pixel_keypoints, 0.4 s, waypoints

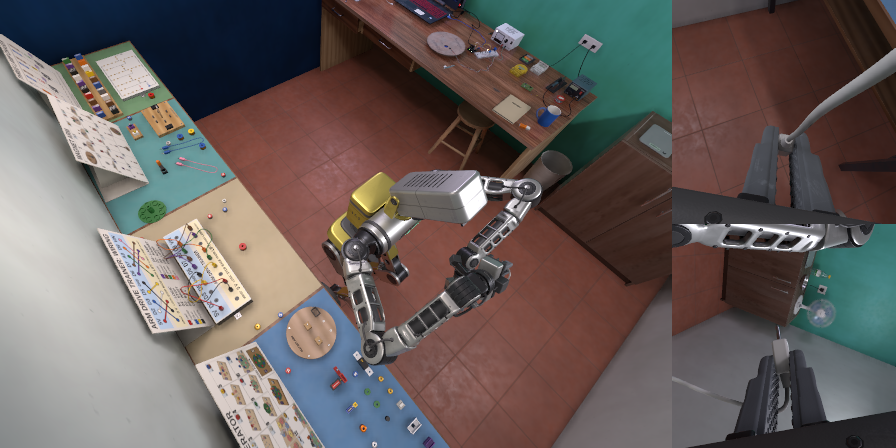R 474 122 861, 80 -20 56, 9 -89 -45, 11. L 449 305 1129, 2 91 41, -99 7 -10, 11. Base. Camera 1245, 8 -46 -88

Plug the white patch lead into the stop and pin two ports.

R645583500667567497668559503 L626582500618623500623622499 B376506442
